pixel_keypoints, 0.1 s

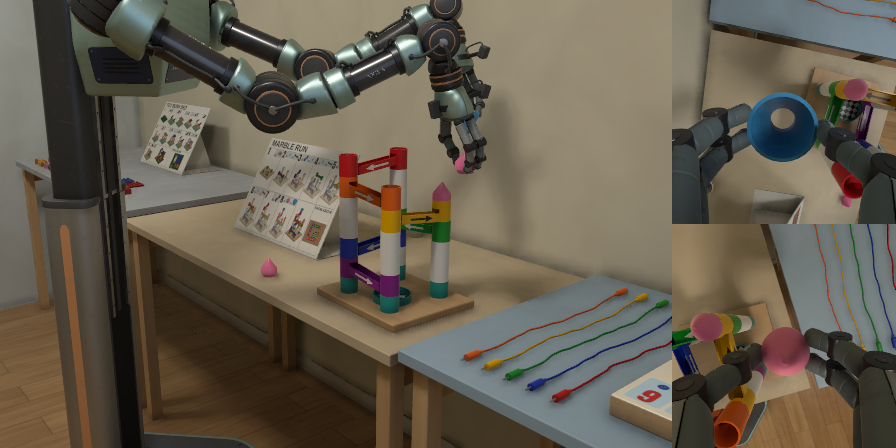R 245 -120 1313, 27 89 37, 40 24 -88, 32, tips 0 -25 145, 12 25 147, -12 24 146. L 285 -248 1523, 19 98 8, -69 19 -70, 50, tips 0 33 145, 12 -34 146, -12 -33 146. Base. Camera 566, -1 -96 -26

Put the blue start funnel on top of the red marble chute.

R609312500618399495628403505t500513496i500490497m500491498 L613249500617330503630328496t500487497i500511498m500510498 B457500499
